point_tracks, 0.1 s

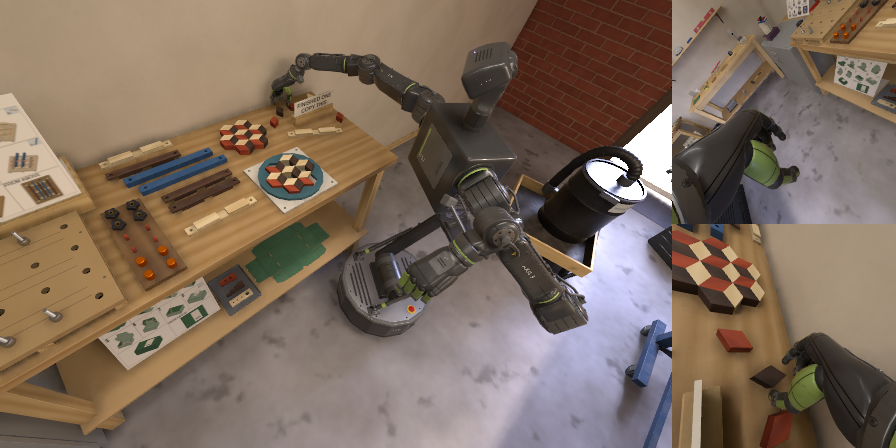R -263 -574 1451, -13 60 79, -99 -1 -16, 29, tips 15 16 124, 15 77 125, 6 44 74, -10 40 66, -21 39 60. L 171 143 692, -15 60 78, 88 -27 38, 29, tips 14 -16 124, 15 -77 125, 6 -43 74, -10 -41 66, -21 -39 59. Base. Camera 889, 14 -60 -79
0: (279.2, 77.5, 1.356)
1: (284.8, 102.5, 1.455)
2: (274.2, 101.7, 1.447)
3: (0.015, 0.016, 0.124)
4: (0.015, 0.077, 0.125)
5: (0.006, 0.044, 0.074)
6: (-0.010, 0.040, 0.066)
7: (-0.021, 0.039, 0.060)
10: (431.4, 258.9, 0.597)
11: (419.0, 282.2, 0.701)
12: (401.8, 289.8, 0.682)
13: (0.014, -0.016, 0.124)
14: (0.015, -0.077, 0.125)
15: (0.006, -0.043, 0.074)
16: (-0.010, -0.041, 0.066)
17: (-0.021, -0.039, 0.059)
base: (0.000, 0.000, 0.000)

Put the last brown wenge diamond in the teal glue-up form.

0: (278.9, 79.0, 1.359)
1: (284.5, 103.8, 1.457)
2: (274.0, 103.1, 1.450)
5: (0.006, 0.043, 0.074)
7: (-0.022, 0.039, 0.059)
10: (431.4, 258.8, 0.597)
11: (419.0, 282.1, 0.701)
12: (401.8, 289.8, 0.682)
13: (0.015, -0.015, 0.124)
15: (0.006, -0.044, 0.074)
16: (-0.010, -0.041, 0.065)
17: (-0.022, -0.040, 0.058)
